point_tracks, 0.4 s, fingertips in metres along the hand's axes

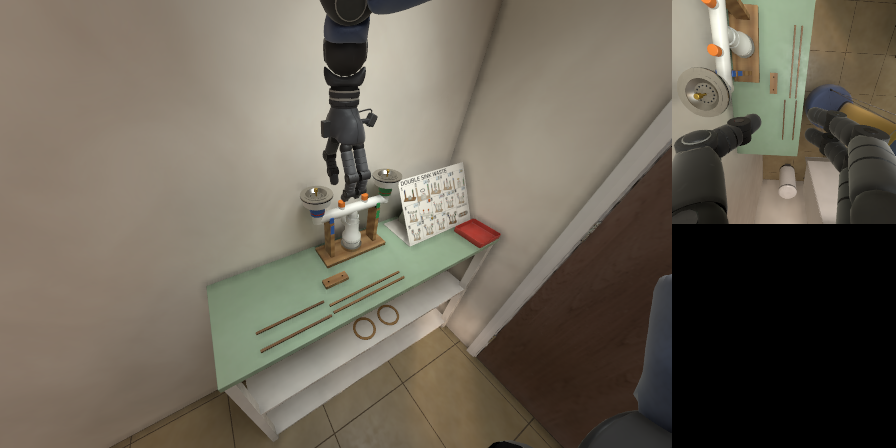R 15 -97 555, 0 78 62, 47 55 -69, 60, tips 0 -42 177, 15 40 178, -15 40 178. Base. Head -8 38. Camera 716, 0 -79 -62
0: (342.4, 133.8, 0.480)
1: (333.7, 177.1, 0.582)
2: (349.6, 191.0, 0.527)
3 thumb: (0.000, -0.042, 0.177)
4 index: (0.015, 0.040, 0.178)
5 middle: (-0.015, 0.040, 0.178)
base: (0.000, 0.000, 0.000)
head: (-0.134, 0.663)

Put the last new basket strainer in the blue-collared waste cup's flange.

0: (342.7, 133.6, 0.478)
1: (333.9, 177.1, 0.580)
2: (350.0, 191.1, 0.525)
4 index: (0.015, 0.041, 0.178)
head: (-0.132, 0.663)
